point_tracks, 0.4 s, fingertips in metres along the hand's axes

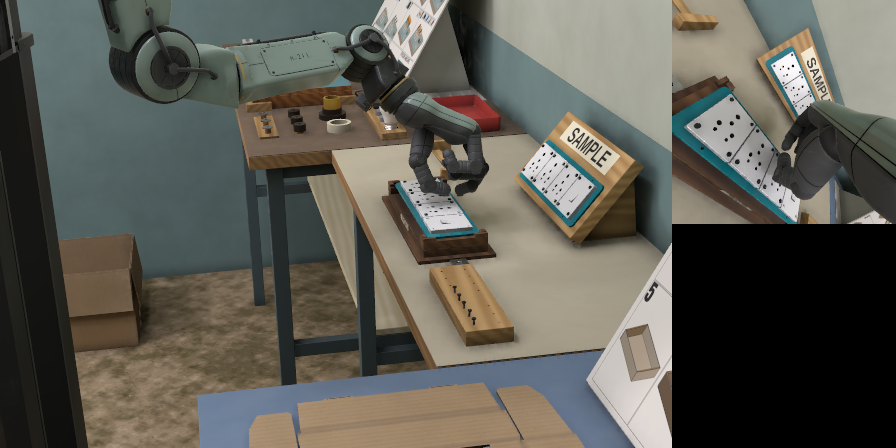R 181 -41 1685, 10 99 -8, 99 -9 12, 0, tips 22 44 128, 25 69 131, 8 52 89, -13 48 79. Base. Camera 619, -4 -93 -36
0: (444.2, 119.1, 1.695)
1: (446.5, 196.7, 1.684)
2: (459.3, 195.5, 1.687)
3 thumb: (0.022, 0.044, 0.128)
4 index: (0.025, 0.069, 0.131)
5 middle: (0.008, 0.052, 0.089)
6 ring: (-0.013, 0.048, 0.079)
base: (0.000, 0.000, 0.000)

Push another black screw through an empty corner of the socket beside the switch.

0: (435.1, 121.5, 1.693)
1: (437.3, 199.2, 1.682)
2: (450.1, 198.0, 1.684)
4 index: (0.024, 0.069, 0.131)
5 middle: (0.008, 0.053, 0.090)
6 ring: (-0.013, 0.048, 0.080)
